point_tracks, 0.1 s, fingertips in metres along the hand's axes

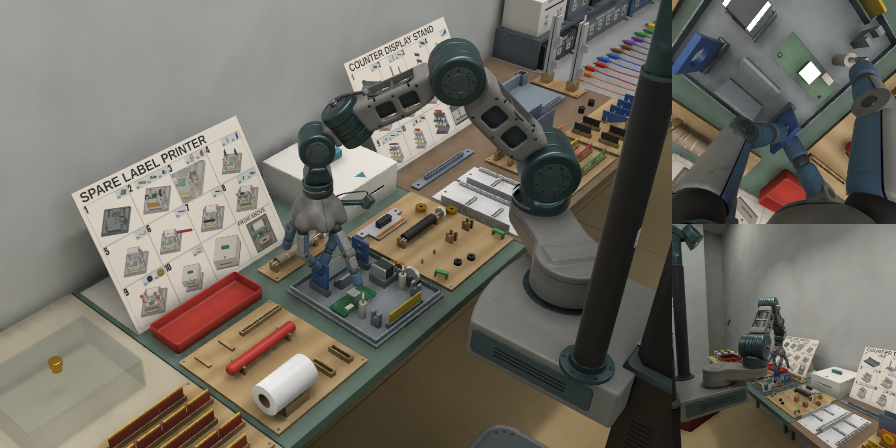R -31 75 1715, 2 85 52, -68 39 -62, 0, tips 0 -8 156, 98 0 156, 0 11 157, -98 0 155. Base. Camera 1130, 2 -82 -58
0: (317.8, 209.0, 1.653)
1: (323.2, 258.3, 1.722)
2: (316.4, 262.4, 1.709)
3 thumb: (0.000, -0.008, 0.156)
4 index: (0.098, 0.000, 0.156)
5 middle: (0.000, 0.011, 0.157)
6 ring: (-0.098, 0.000, 0.155)
base: (0.000, 0.000, 0.000)

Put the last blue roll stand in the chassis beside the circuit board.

0: (317.8, 211.2, 1.656)
1: (323.2, 260.3, 1.725)
2: (316.3, 264.4, 1.712)
3 thumb: (0.000, 0.005, 0.149)
4 index: (0.099, 0.000, 0.156)
5 middle: (0.000, -0.010, 0.143)
